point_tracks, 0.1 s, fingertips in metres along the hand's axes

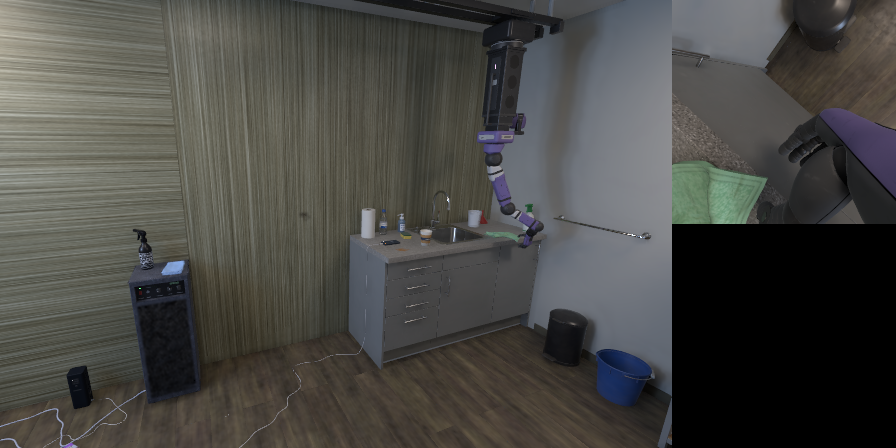R 1474 135 2645, -28 10 96, 29 96 -1, 55, tips 15 13 122, 21 82 123, 4 83 123, -12 83 119, -28 84 106. Base. Camera 772, 0 -97 -24
0: (532.1, 239.2, 2.530)
1: (518.0, 235.4, 2.645)
2: (520.8, 244.4, 2.645)
3 thumb: (0.015, 0.013, 0.122)
4 index: (0.021, 0.082, 0.123)
5 middle: (0.004, 0.083, 0.123)
6 ring: (-0.012, 0.083, 0.119)
7 little: (-0.028, 0.084, 0.106)
base: (0.000, 0.000, 0.000)

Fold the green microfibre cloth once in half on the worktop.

0: (530.9, 242.1, 2.536)
1: (517.9, 237.0, 2.652)
2: (519.1, 246.2, 2.653)
4 index: (0.021, 0.083, 0.123)
6 ring: (-0.012, 0.084, 0.119)
